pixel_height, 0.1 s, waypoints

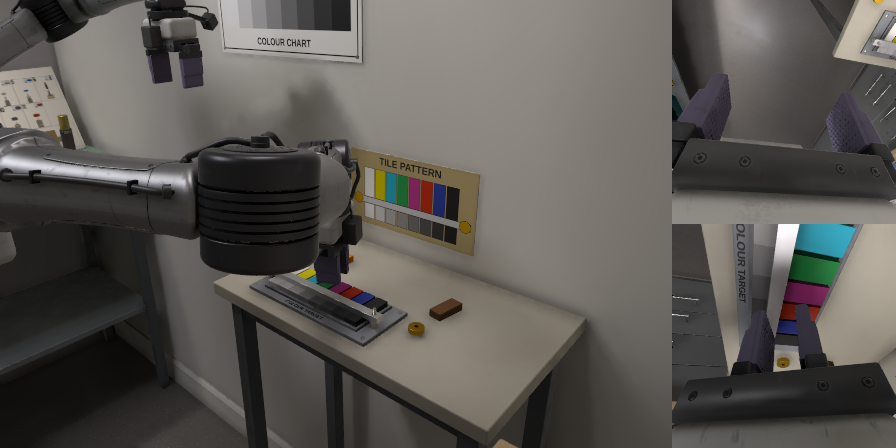R -16 396 743, 4 100 4, 37 -5 93, 24. L -298 133 1016, 0 100 0, 73 0 -68, 94. Base. Camera 464, -1 39 92, 100 3 0

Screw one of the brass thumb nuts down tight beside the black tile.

R365278070496428500509 L176077331 B501500500
